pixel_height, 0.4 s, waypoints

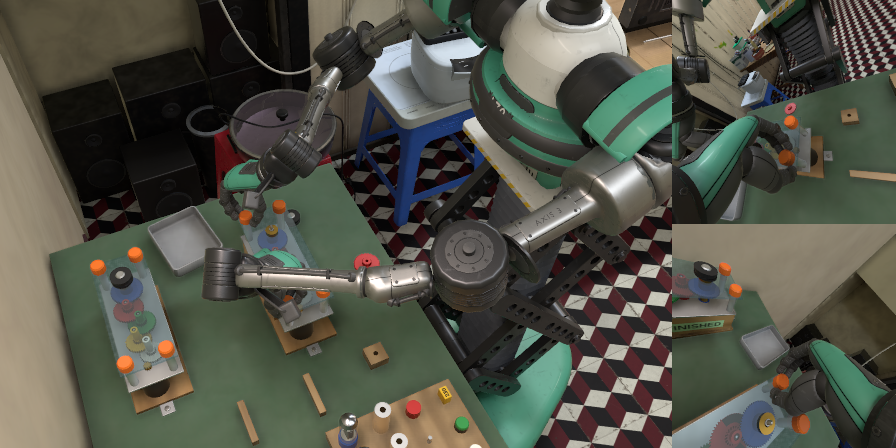R -167 941 792, -2 100 -2, -86 -1 50, 23, tips 18 29 124, 23 66 125, 7 66 125, -10 41 66, -21 39 59. L -84 943 606, 0 100 1, -58 1 -82, 23, tips 15 -27 124, 25 -64 124, 7 -66 125, -10 -40 66, -21 -39 59. Base. Camera 1085, 0 77 63, 100 0 0

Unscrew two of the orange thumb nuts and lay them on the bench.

R245214144501482499491t498507498i500495499m499493498r500500499l500500500 L286301143499482499494t500492499i498499500m500505499r500500499l500500500 B501500500
